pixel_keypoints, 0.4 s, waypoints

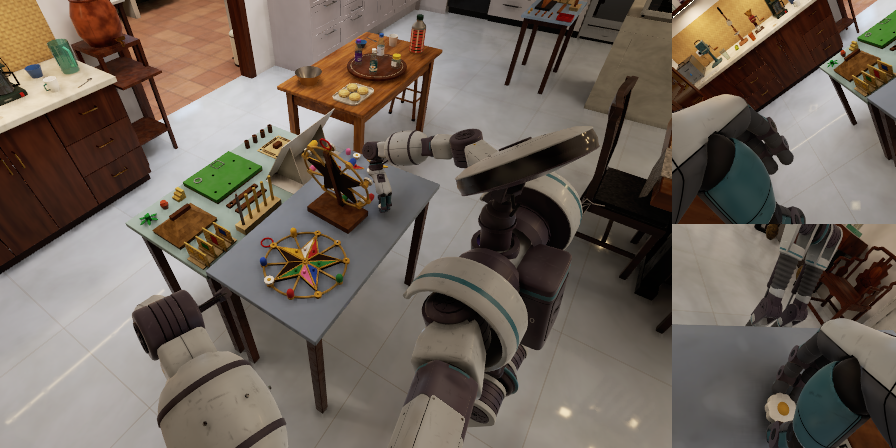R 213 -87 1843, 2 73 68, 17 67 -72, 29, tips 21 33 153, 34 82 155, 9 81 154. L -332 238 827, -1 69 73, 79 46 -42, 50, tips 21 -23 153, 34 -93 155, 9 -93 155. Base. Camera 2085, -2 -70 -71

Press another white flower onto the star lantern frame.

R549434489546462487547469492t503528491i498484496m499486495 L321624500351686498328655501t500500500i500500500m500500500 B500500500
